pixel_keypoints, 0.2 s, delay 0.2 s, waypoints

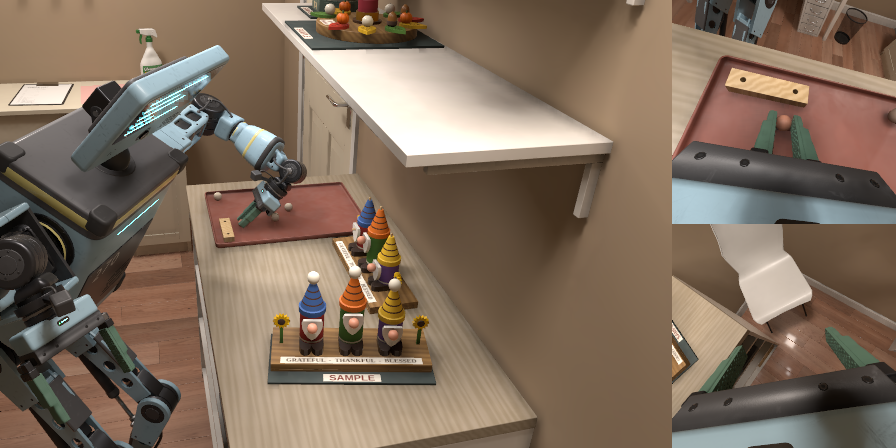R -342 233 909, 46 87 16, -48 40 -78, 110. L -273 -10 1879, -72 68 15, -27 -47 84, 21. Base. Camera 920, 5 -88 -48

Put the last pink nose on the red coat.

R215636500293704501222786500 L437448496408486494409493498 B500500500
